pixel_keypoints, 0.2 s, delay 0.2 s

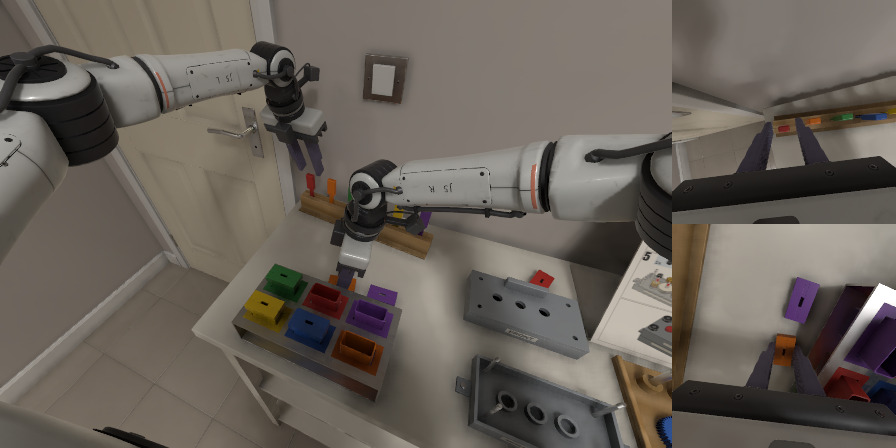R 14 122 577, -17 69 70, -20 67 -71, 31. L -64 -143 682, 17 48 86, 87 33 -36, 41. Base. Camera 501, 0 -73 -69

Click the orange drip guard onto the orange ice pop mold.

R519504418509553429505578438 L460358500 B500500500
